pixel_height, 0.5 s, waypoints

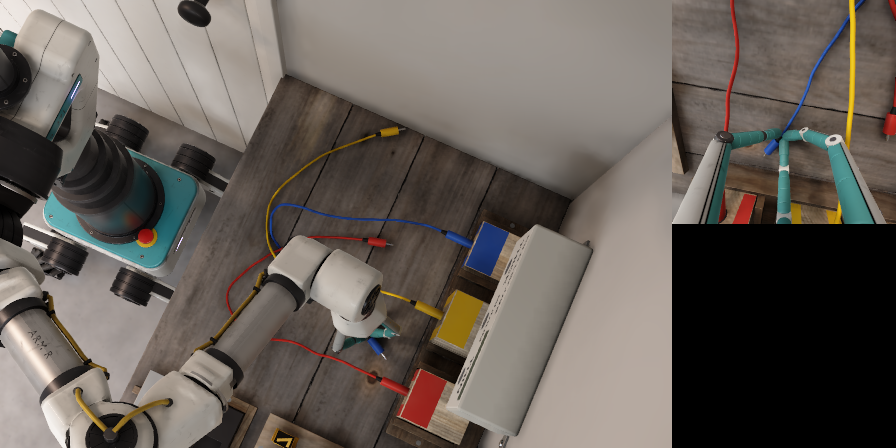R 51 1489 120, 12 99 -12, 71 0 70, 2, tips 0 -11 199, 2 2 198, -6 4 197. Base. Camera 1508, 0 98 20, 100 0 0

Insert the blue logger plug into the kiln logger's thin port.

R363325070500500500498t500507498i493495497m505497498 B500500500
